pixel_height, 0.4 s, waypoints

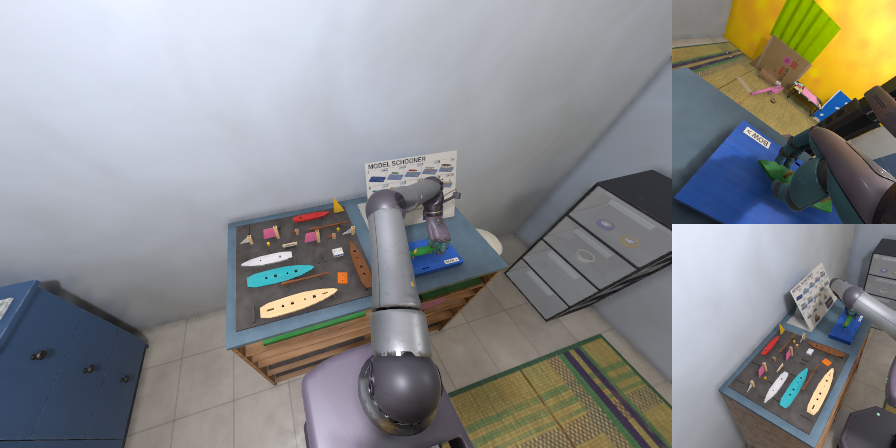R 388 739 547, 2 100 -3, 26 -4 -96, 21, tips 14 28 124, 24 62 125, 6 65 125, -10 43 56, -22 42 51. Base. Head -16 47. Camera 811, 0 74 67, 100 0 0

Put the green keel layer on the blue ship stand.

R432250044500500500485t501515496i499493498m500493497r500500500l501500500 B500500500
